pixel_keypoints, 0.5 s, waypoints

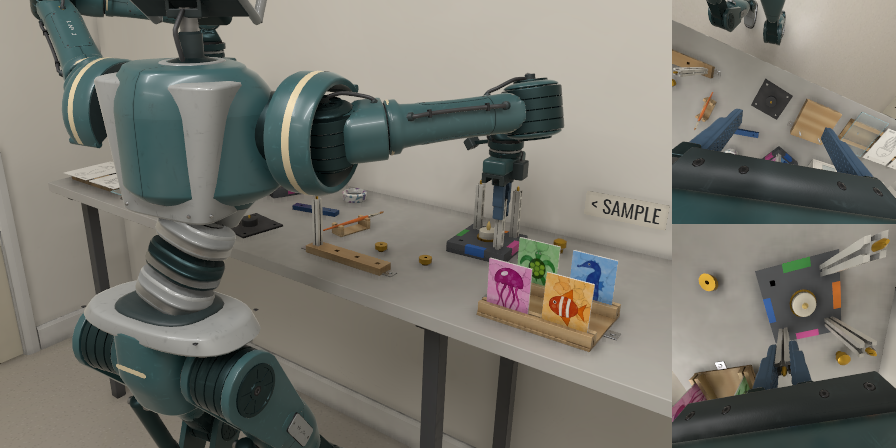R 340 -25 1338, 2 94 35, 59 -29 75, 15. L -272 -249 1452, 1 93 35, -87 -17 47, 110. Base. Camera 562, -1 -94 -35

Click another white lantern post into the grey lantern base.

R667398501660485503665480499 B500500500
